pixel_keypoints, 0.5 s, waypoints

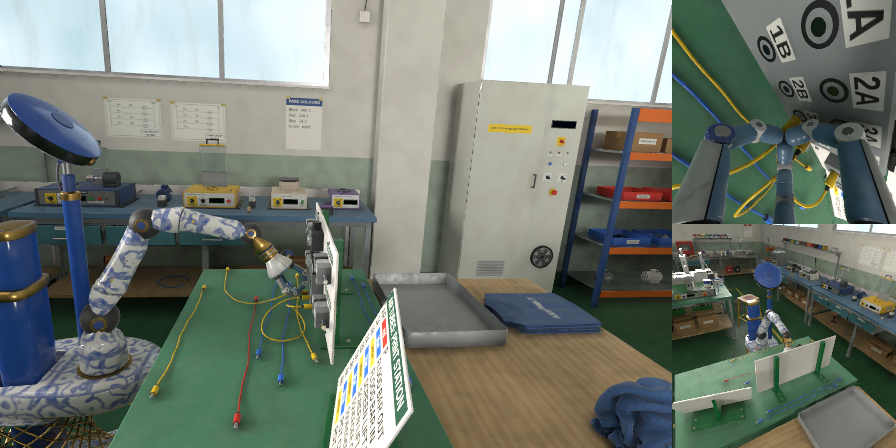R -119 227 1354, 63 77 9, 44 -26 -86, 5, tips 0 -10 132, 9 5 130, -9 6 133. Base. Camera 647, 4 -97 -24

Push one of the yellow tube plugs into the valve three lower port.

R445560501467601498469601504t500504498i500500500m503497498 B500500500
